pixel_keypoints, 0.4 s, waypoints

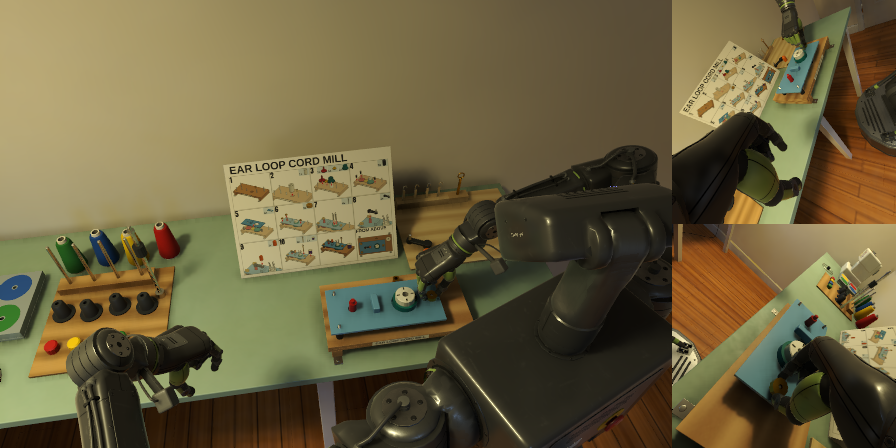R 219 160 1117, 3 70 71, -97 20 -16, 8, tips 13 31 124, 16 62 126, 7 45 63, -11 43 56, -22 42 51. L -230 263 839, 4 71 71, -61 58 -54, 25, tips 15 -19 125, 15 -74 125, 7 -44 74, -10 -41 66, -21 -39 60. Base. Camera 1770, -3 -70 -71

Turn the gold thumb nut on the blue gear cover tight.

R600551501598601500589603502t512533486i506465482m500499501r500500500l501499501 L348670500357739501375714498t500500500i500500500m500500500r500500499l499500500 B500500500
